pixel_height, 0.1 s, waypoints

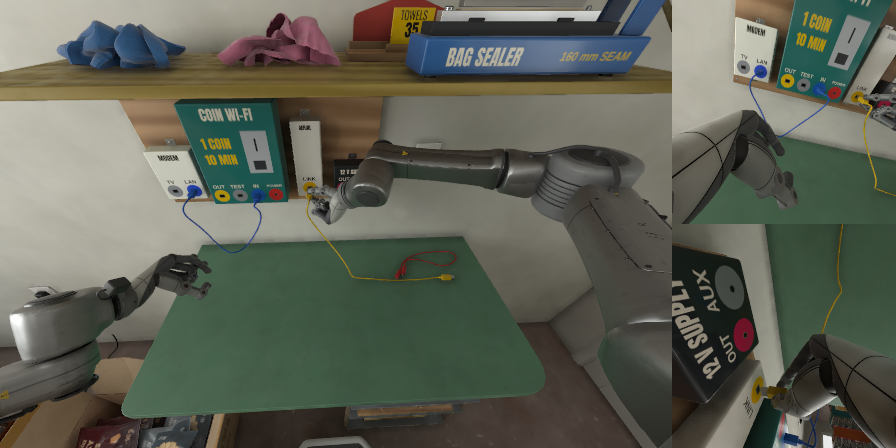R -66 394 548, -78 9 62, 9 100 -4, 3, tips 16 35 135, 17 58 136, 7 49 67, -11 47 59. L -291 462 321, 69 67 28, 37 0 -93, 14, tips 16 -29 122, 18 -73 123, 7 -47 80, -11 -43 71. Base. Head -3 42. Camera 672, 0 67 74, 100 0 0

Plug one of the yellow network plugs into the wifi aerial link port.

R312194277500500500497t502518495i503483494m500500500r500500500 L208277210501500500501t500500500i501500499m500500499r500500500 B501500500 E501498
